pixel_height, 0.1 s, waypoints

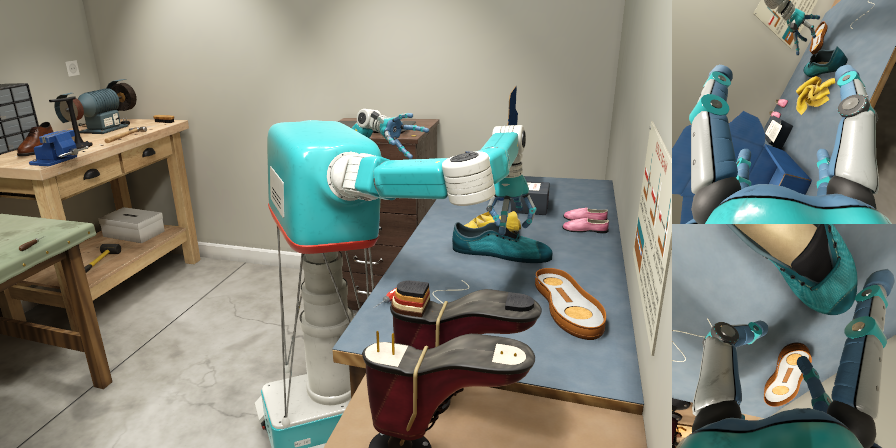R 411 543 1338, 7 100 -4, 87 -8 -49, 49, tips 0 -32 123, 93 0 111, 0 31 123, -96 0 108. L 219 424 1858, 58 16 -80, -81 11 -57, 126, tips 0 73 123, 73 0 123, 0 -73 123, -73 0 123. Base. Camera 668, -2 36 93, 100 6 0

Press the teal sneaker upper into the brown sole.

R494216125495459498499t500500500i504500496m500500500r500500500 L409135244500500500500 B499500500
